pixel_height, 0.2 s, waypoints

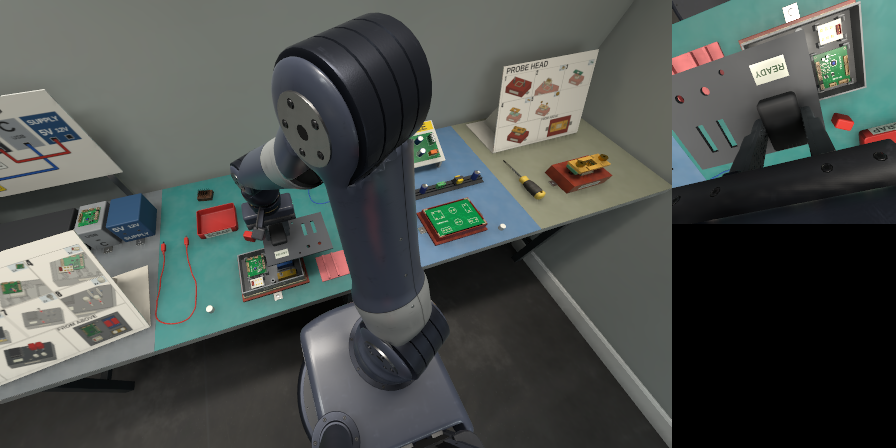R -152 587 355, 1 100 0, -95 1 -30, 39. Base. Head -17 57. Camera 732, 0 84 55, 100 0 0

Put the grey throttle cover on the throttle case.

R267242128500500501490 B500500500
